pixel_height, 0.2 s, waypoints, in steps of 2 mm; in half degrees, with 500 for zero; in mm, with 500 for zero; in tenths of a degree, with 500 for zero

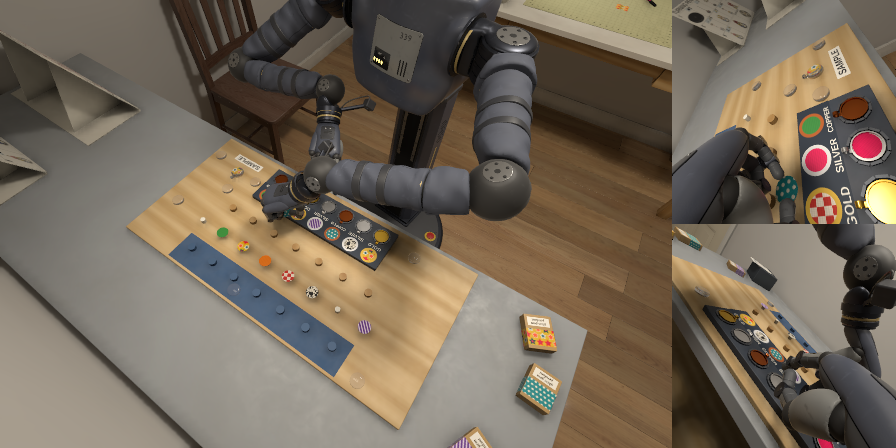R -8 717 607, -2 94 -34, -7 -34 -94, 0, tips 33 78 94, 29 110 121, 5 41 64, -10 37 58, -22 37 55. L -122 721 495, 0 100 0, 97 0 -24, 11, tips 17 -28 106, 18 -64 107, 6 -43 70, -10 -41 62, -22 -39 57. Base. Camera 1582, 0 84 54, 100 -1 0

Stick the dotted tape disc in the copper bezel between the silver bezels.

R338180433500505500500t500500500i500500500m500500501r500500501l501500501 L307214429501497499499t500500499i500502499m500500501r500500500l500500500 B500500500
